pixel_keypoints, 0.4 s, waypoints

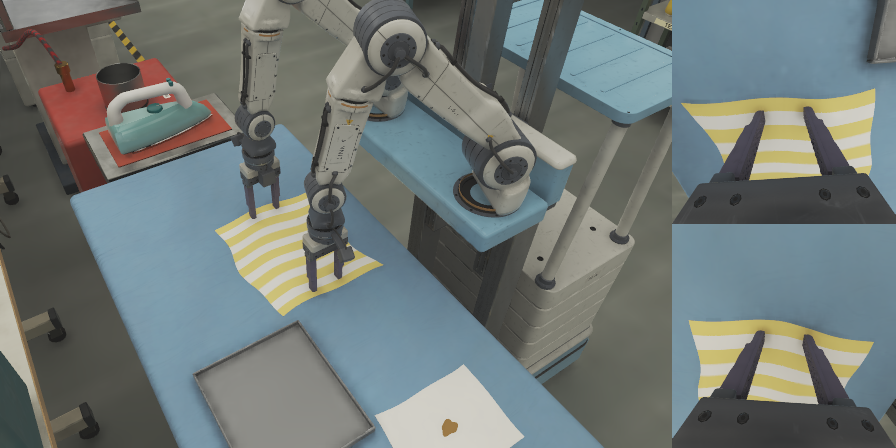R -168 -37 1310, -1 71 70, 82 -39 41, 50. L -21 114 1156, -1 71 70, -83 39 -40, 51. Camera 1745, 0 -71 -70

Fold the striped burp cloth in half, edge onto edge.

R424416502418483504439469499 L488522502477590505500574499
